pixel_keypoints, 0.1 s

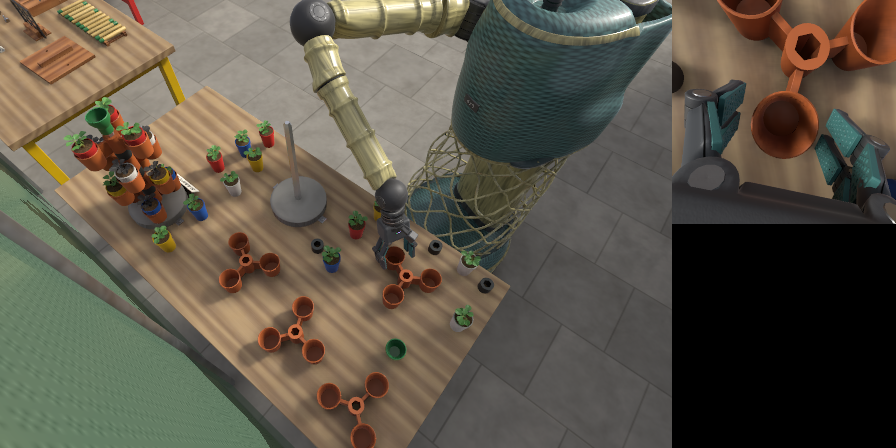R 180 96 1192, 14 75 65, -92 35 -20, 84. Base. Camera 1129, 0 -50 -86

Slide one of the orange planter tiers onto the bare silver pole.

R556502499567540496549551503
